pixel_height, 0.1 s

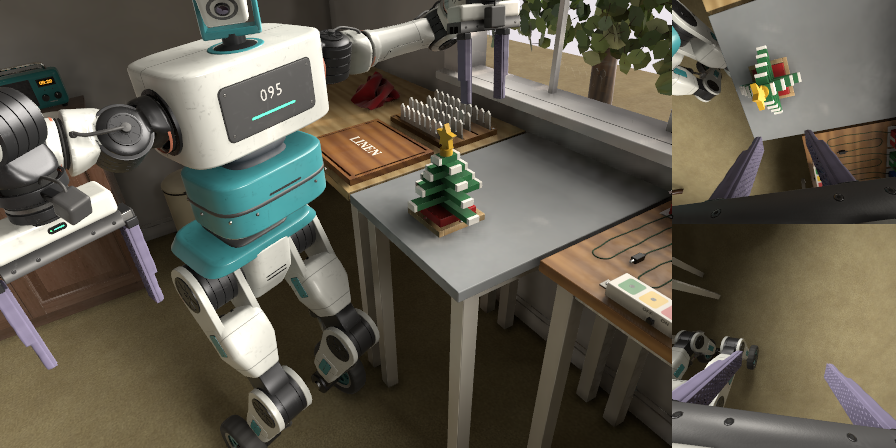R -337 401 431, 0 100 0, -70 0 -71, 128. L 252 352 935, -1 97 -22, 93 9 35, 65. Base. Camera 653, -6 55 83, 99 11 0

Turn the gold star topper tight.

done
